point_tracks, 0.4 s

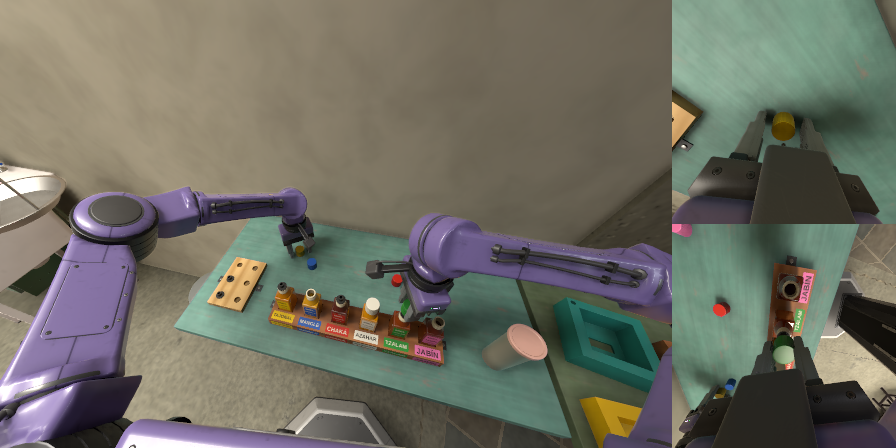R 151 172 462, 0 69 72, 10 72 -69, 28. L -120 88 746, 0 69 72, 92 -28 27, 50. Base. Head 5 46. Camera 1361, 0 -69 -72
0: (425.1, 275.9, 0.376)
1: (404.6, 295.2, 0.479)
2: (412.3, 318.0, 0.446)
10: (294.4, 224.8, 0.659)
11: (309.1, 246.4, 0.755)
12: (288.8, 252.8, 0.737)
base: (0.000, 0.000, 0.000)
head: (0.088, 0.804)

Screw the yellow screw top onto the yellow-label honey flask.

0: (425.1, 275.8, 0.375)
1: (405.3, 297.3, 0.475)
2: (411.4, 315.5, 0.449)
10: (294.3, 224.8, 0.660)
11: (305.1, 247.6, 0.752)
12: (292.9, 251.5, 0.741)
head: (0.090, 0.804)
